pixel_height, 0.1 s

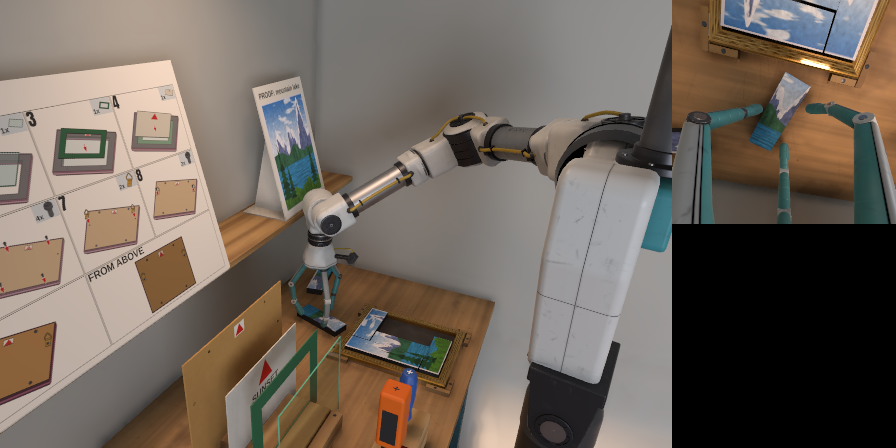R -20 739 1101, 0 100 -1, -67 0 -74, 74, tips 0 -43 199, 38 22 199, -38 22 199. Base. Camera 775, 1 40 91, 100 -3 0

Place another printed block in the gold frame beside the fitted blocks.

R318318019500500500501t500500500i500500500m500500500 B500500500
